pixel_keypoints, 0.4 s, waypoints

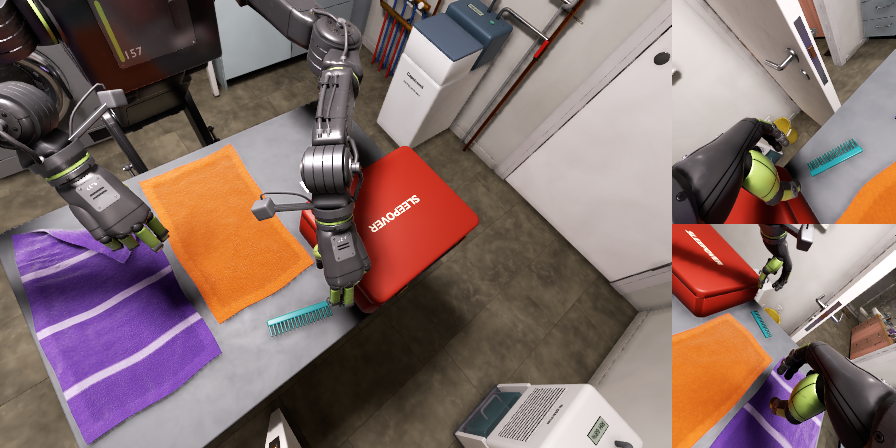R -317 11 551, -16 43 89, 77 61 -16, 34, tips 15 22 124, 24 72 125, 6 71 125, -10 40 66, -21 39 60. L -15 102 597, -16 45 88, -39 -85 36, 52, tips 14 -14 124, 23 -81 125, 6 -80 125, -10 -40 66, -21 -39 60. Base. Camera 737, 16 -44 -88

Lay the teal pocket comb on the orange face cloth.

R281451501300492501322522501t500500500i500499499m500499500l501500500 L504546503484554504500611500t500500500i500500500m500500500r500500500l500500499 B504473475
